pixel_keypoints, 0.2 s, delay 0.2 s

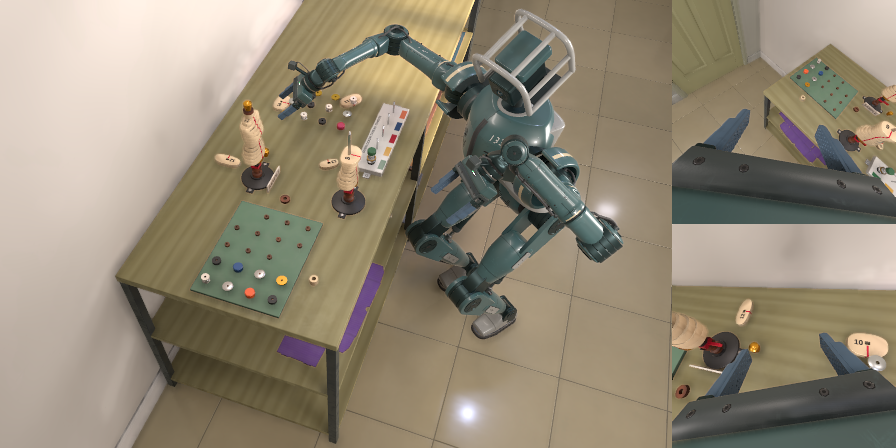R -179 -398 2164, -73 44 53, -2 -78 63, 95. L 263 -48 1559, -70 58 41, -27 -75 60, 91. Base. Camera 1585, 0 -62 -78

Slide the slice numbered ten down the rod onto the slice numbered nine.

R468287536441325542449294539 L646423500 B500500500
